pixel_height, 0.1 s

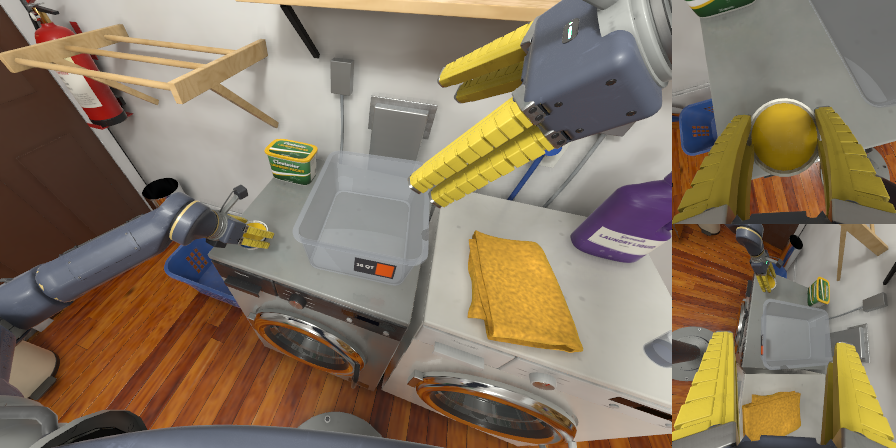R 110 149 265, -47 72 50, 33 -38 86, 110. L -226 561 477, 31 79 52, 86 0 -51, 76. Camera 634, 0 74 67, 100 0 0

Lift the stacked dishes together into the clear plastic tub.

R436136485 L254218125500500500496
